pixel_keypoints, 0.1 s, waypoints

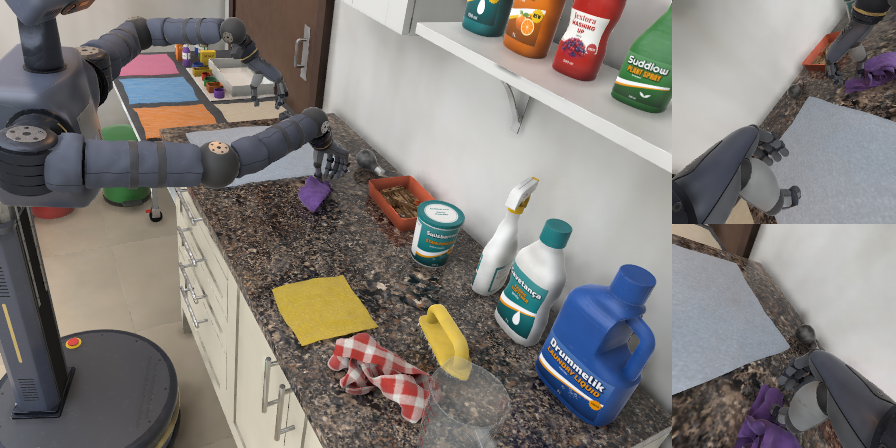R -33 -134 1508, -12 82 56, 55 -41 72, 28, tips 15 25 124, 21 68 125, 4 69 125, -13 69 122, -27 71 109. L -204 -358 1623, -12 82 56, -99 -7 -12, 45, tips 15 -17 124, 21 -76 125, 4 -77 125, -13 -77 122, -28 -78 109. Base. Camera 1509, 12 -82 -56

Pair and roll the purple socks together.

R491370502480435500492424504t500500500i500500500m500501500r500500500l500500500 L433260500421317500440320500t500500500i500500500m500500500r500501501l500501500 B500500500
